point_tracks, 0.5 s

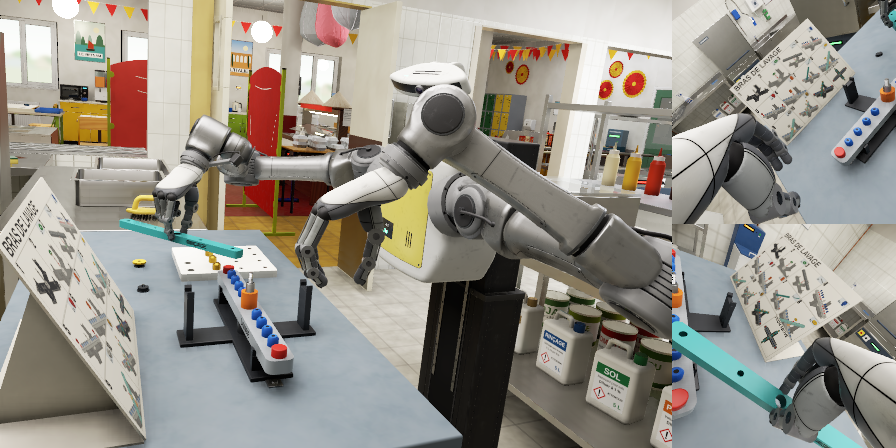R -342 19 1162, -9 97 23, -47 16 -87, 10, tips 16 32 134, 17 67 135, 7 48 67, -11 47 60. L 5 64 705, -8 97 23, 99 5 14, 36, tips 14 -24 134, 25 -77 135, 7 -77 135, -11 -77 131. Base. Camera 440, 9 -97 -23
0: (177.8, 176.6, 1.134)
1: (181.2, 230.5, 1.174)
2: (171.2, 232.8, 1.149)
3: (0.016, 0.032, 0.134)
4: (0.017, 0.067, 0.135)
5: (0.007, 0.048, 0.067)
6: (-0.011, 0.047, 0.060)
10: (347.0, 181.2, 0.678)
11: (360.0, 272.6, 0.709)
12: (317.6, 270.9, 0.701)
13: (0.014, -0.024, 0.134)
14: (0.025, -0.077, 0.135)
15: (0.007, -0.077, 0.135)
16: (-0.011, -0.077, 0.131)
base: (0.000, 0.000, 0.000)

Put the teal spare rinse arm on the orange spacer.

0: (206.2, 172.5, 1.058)
1: (206.3, 230.4, 1.096)
2: (202.7, 232.7, 1.076)
3: (0.020, 0.067, 0.118)
4: (0.024, 0.033, 0.118)
10: (347.3, 181.5, 0.677)
11: (360.2, 273.0, 0.709)
12: (317.5, 271.2, 0.701)
13: (0.014, -0.024, 0.133)
15: (0.007, -0.076, 0.135)
16: (-0.011, -0.077, 0.132)
